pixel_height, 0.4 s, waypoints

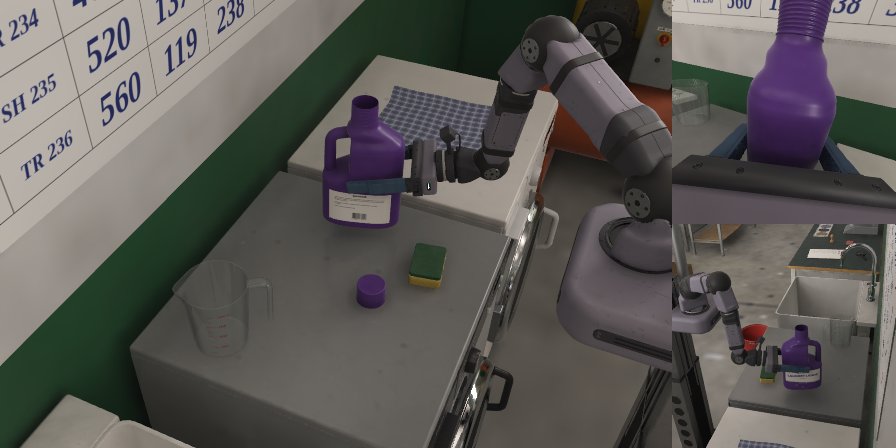R 45 896 1181, -98 18 12, 12 0 99, 92. Camera 1053, 0 66 75, 100 -1 0

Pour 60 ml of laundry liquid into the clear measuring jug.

R356168165500500502490
